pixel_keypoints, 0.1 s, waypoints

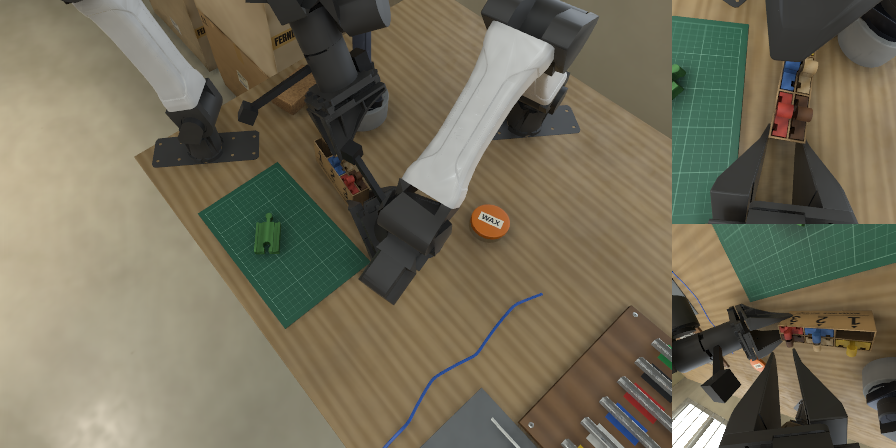R 2 -111 653, 38 69 61, -43 -45 78, 21. L 39 -42 723, -29 -10 95, 87 -45 21, 32. Camera 647, -4 -47 -88

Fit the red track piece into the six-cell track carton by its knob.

R471320544509426541497411538 L551467500535452499510470501
